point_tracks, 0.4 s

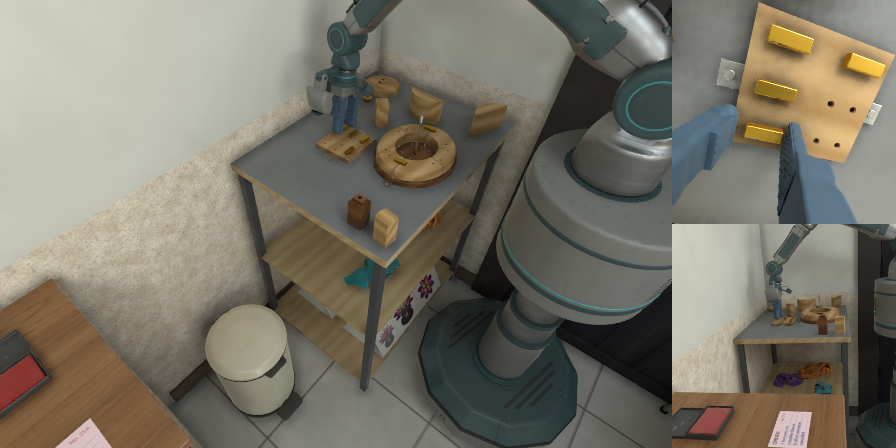R 8 -273 1147, -8 73 67, -64 48 -60, 43. Base. Camera 705, 0 -67 -75
0: (341.6, 86.5, 1.067)
1: (344.6, 123.5, 1.166)
2: (330.6, 130.9, 1.129)
base: (0.000, 0.000, 0.000)

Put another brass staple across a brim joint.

0: (341.6, 88.1, 1.071)
1: (342.6, 125.9, 1.165)
2: (333.0, 131.1, 1.138)
